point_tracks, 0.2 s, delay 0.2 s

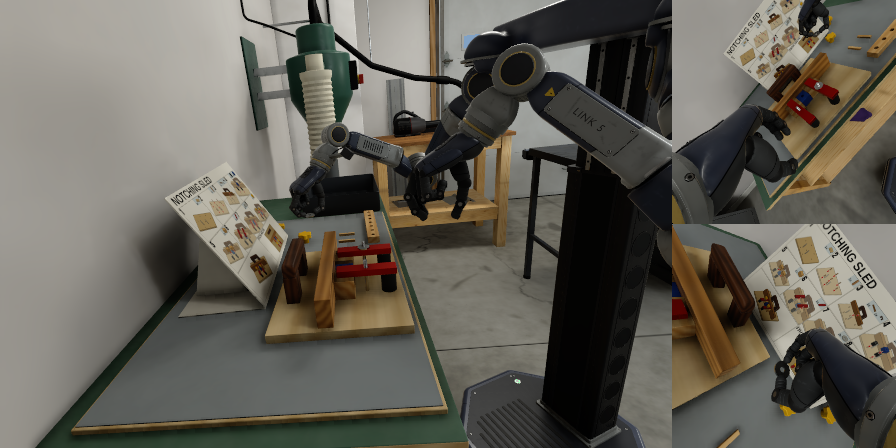R -75 -20 968, 8 94 32, -85 23 -47, 12, tips 17 27 107, 18 64 108, 6 45 63, -10 43 56, -22 42 51. L 180 -22 608, 11 94 33, 94 2 -35, 38, tips 15 -20 124, 24 -73 125, 7 -73 125, -10 -40 66, -21 -39 60. Base. Camera 417, -11 -94 -33
0: (303.4, 173.1, 0.929)
1: (313.1, 214.5, 0.975)
2: (303.0, 217.1, 0.960)
3: (0.017, 0.027, 0.107)
4: (0.018, 0.064, 0.108)
5: (0.006, 0.045, 0.063)
6: (-0.010, 0.043, 0.056)
7: (-0.022, 0.042, 0.051)
10: (437.6, 140.6, 0.569)
11: (455.8, 210.4, 0.598)
12: (421.2, 210.3, 0.618)
13: (0.015, -0.020, 0.124)
14: (0.024, -0.073, 0.125)
15: (0.007, -0.073, 0.125)
16: (-0.010, -0.040, 0.066)
17: (-0.021, -0.039, 0.060)
base: (0.000, 0.000, 0.000)

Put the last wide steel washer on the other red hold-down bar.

0: (321.9, 179.7, 0.825)
1: (329.5, 226.2, 0.869)
2: (324.1, 228.6, 0.855)
3: (0.018, 0.036, 0.103)
4: (0.020, 0.054, 0.104)
6: (-0.010, 0.042, 0.056)
7: (-0.021, 0.042, 0.051)
10: (437.7, 140.7, 0.568)
11: (456.1, 210.6, 0.597)
12: (421.2, 210.4, 0.618)
17: (-0.021, -0.039, 0.059)
